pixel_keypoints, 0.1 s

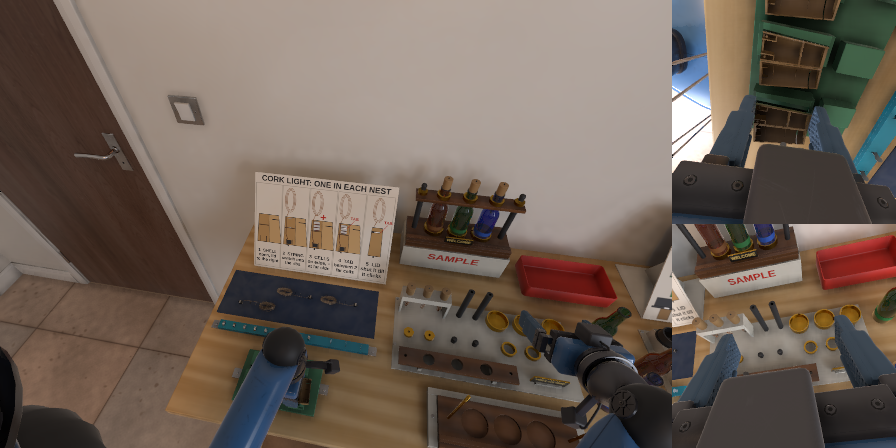R 399 183 600, 15 -20 97, 98 13 -12, 94. L -95 378 762, 0 68 73, 18 -72 67, 54. Base. Camera 866, 0 -68 -73

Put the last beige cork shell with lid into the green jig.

R757709499 L453716506461722502454767508
